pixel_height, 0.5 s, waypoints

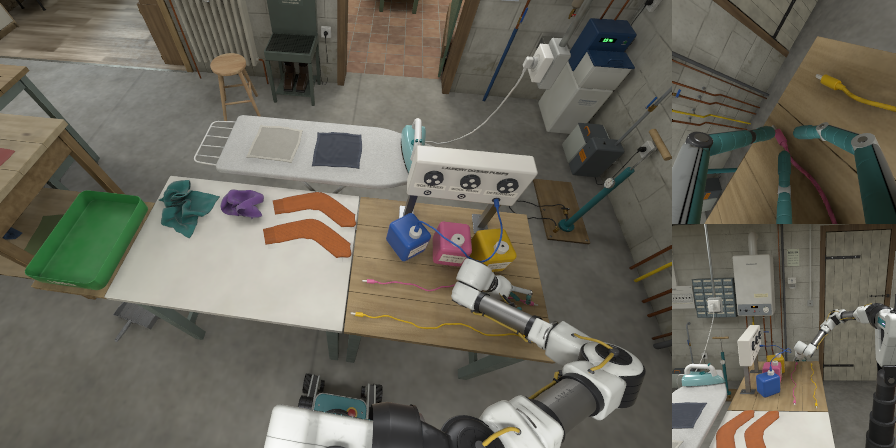R 627 1070 349, 76 64 -10, -64 77 7, 26, tips 0 -19 200, 16 10 200, -17 10 199. Base. Camera 1147, -1 85 53, 100 1 0

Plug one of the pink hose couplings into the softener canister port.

R516292062501503492501t500500500i500500500m500500500
